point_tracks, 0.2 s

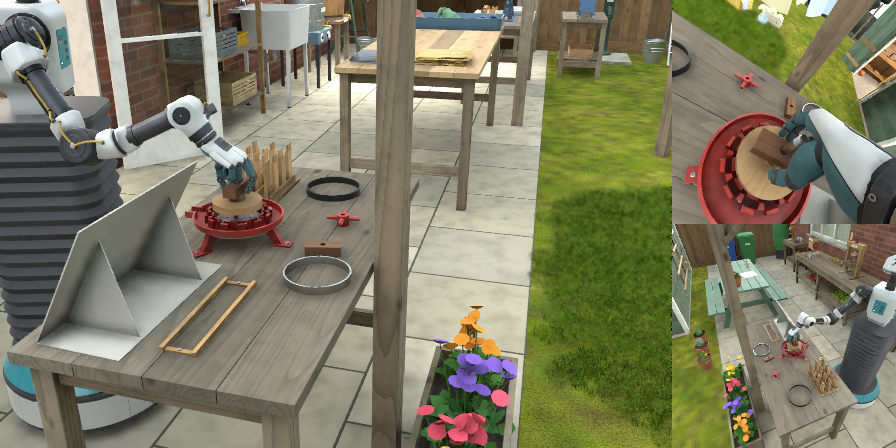R -254 -97 1727, 4 86 52, 96 11 -27, 53, tips 14 13 124, 23 80 125, 6 81 125, -10 41 65, -21 39 59. Base. Camera 1509, -1 -92 -40
0: (229.6, 141.7, 1.665)
1: (222.5, 183.5, 1.737)
2: (248.5, 186.3, 1.717)
3: (0.014, 0.013, 0.124)
4: (0.023, 0.080, 0.125)
5: (0.006, 0.081, 0.125)
6: (-0.010, 0.041, 0.065)
7: (-0.021, 0.039, 0.059)
base: (0.000, 0.000, 0.000)

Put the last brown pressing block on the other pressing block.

0: (229.1, 137.5, 1.660)
1: (222.0, 179.5, 1.732)
2: (248.1, 182.3, 1.712)
3: (0.015, 0.013, 0.124)
4: (0.023, 0.081, 0.125)
